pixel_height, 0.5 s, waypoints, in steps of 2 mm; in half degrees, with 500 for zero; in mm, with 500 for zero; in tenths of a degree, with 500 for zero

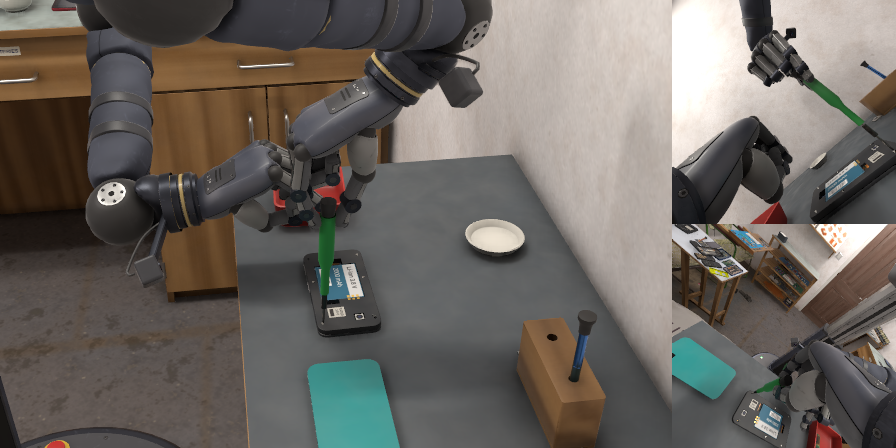R -9 464 711, -4 100 -1, -98 -4 -19, 1, tips 16 36 124, 16 61 124, 7 45 63, -10 43 56, -22 42 51. L -18 528 823, 85 49 20, -51 86 5, 0, tips 21 -44 81, 17 -48 124, 6 -44 74, -10 -40 66, -23 -38 60. Base. Camera 1489, 0 56 83, 100 1 0

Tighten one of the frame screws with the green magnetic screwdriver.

R328213512500500500499t502519493i503482493m500500500r500499500l501499501 L322207480t500500500i500500501m500500501r500500500l500500500 B500500500
